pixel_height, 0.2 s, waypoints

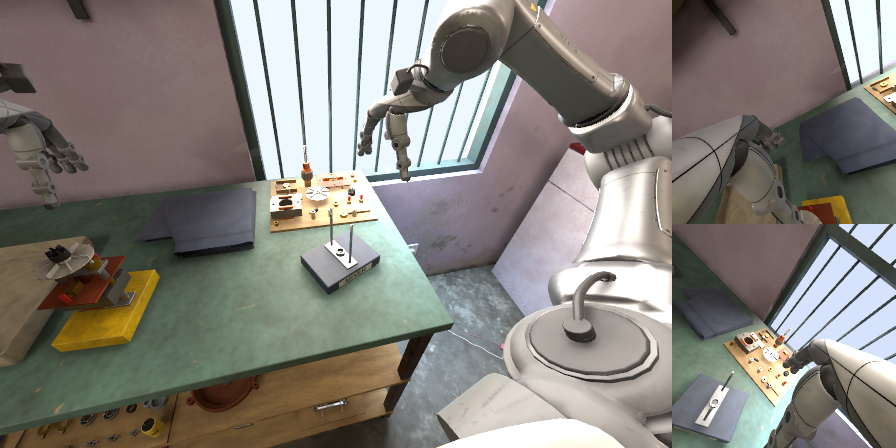R 89 228 450, 0 100 0, -46 0 89, 104, tips 9 -10 133, 26 112 135, 7 113 135, -11 43 73. L -445 221 365, 0 100 0, 46 0 -89, 104, tips 9 10 133, 25 -112 135, 6 -113 135, -11 -113 131. Base. Head -27 41. Camera 496, 0 65 76, 100 0 0

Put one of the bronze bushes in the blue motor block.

R381160267500500500498t501504501i500497501m500498500r500500498 L065180276
